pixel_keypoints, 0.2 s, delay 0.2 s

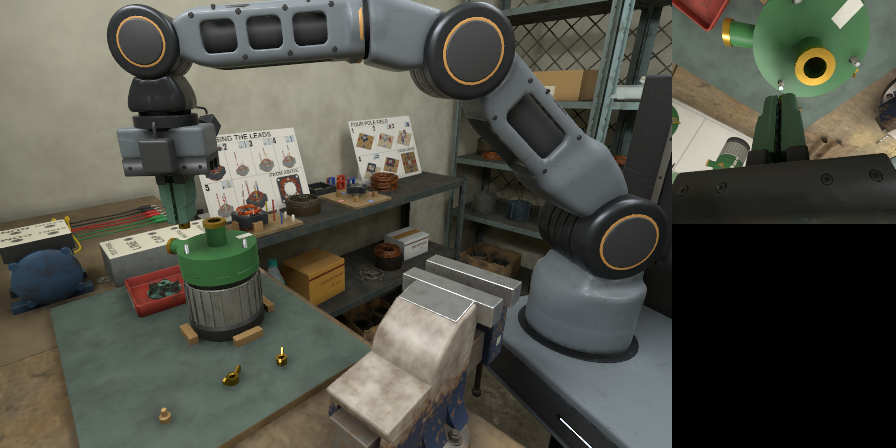R -194 -17 475, 2 94 34, 100 -3 2, 2. Base. Camera 1259, -2 -94 -34

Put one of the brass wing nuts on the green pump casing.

R329339513335486511356485511 B500500500
